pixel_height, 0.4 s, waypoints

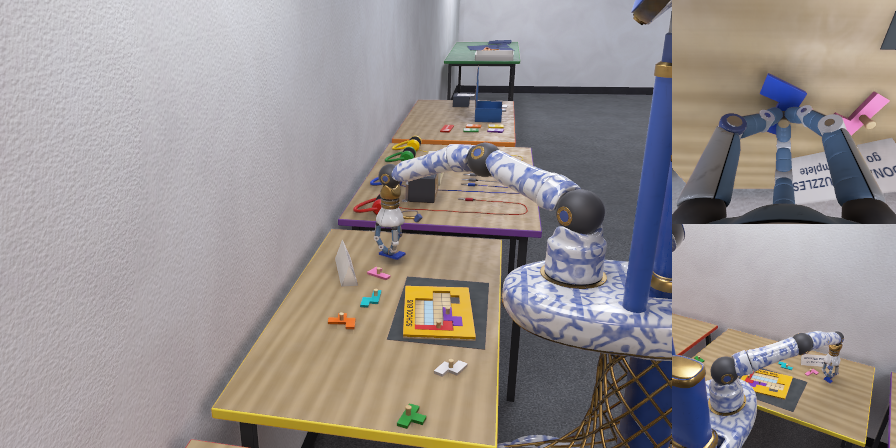R 153 857 1967, 0 100 0, -68 0 -73, 6, tips 0 -11 145, 9 5 146, -10 6 146. Base. Camera 899, -1 36 93, 100 3 0

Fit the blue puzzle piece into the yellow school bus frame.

R393249068500519500494t500512493i483491489m518490489 B500500500
